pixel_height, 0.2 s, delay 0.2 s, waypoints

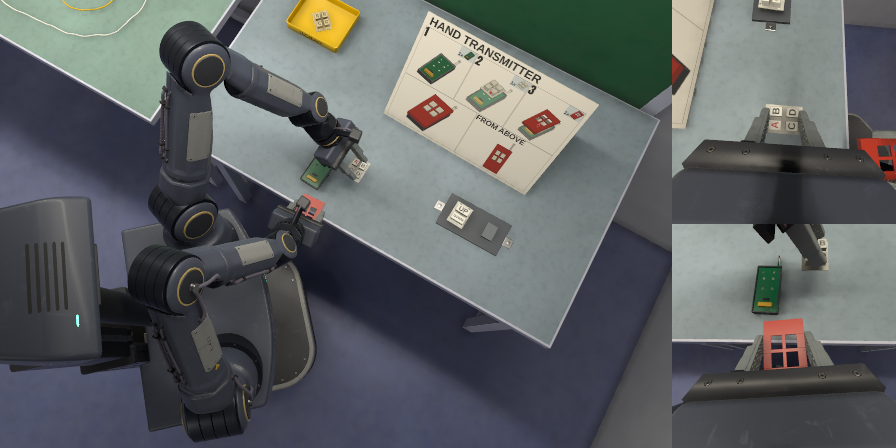R -64 1278 313, 26 78 57, 91 1 -42, 56. L 53 1268 420, 50 81 -30, -52 0 -85, 41. Base. Camera 1348, 0 98 21, 100 0 0

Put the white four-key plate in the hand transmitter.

R307209069500500500490 L335157079500499501461 B500500499
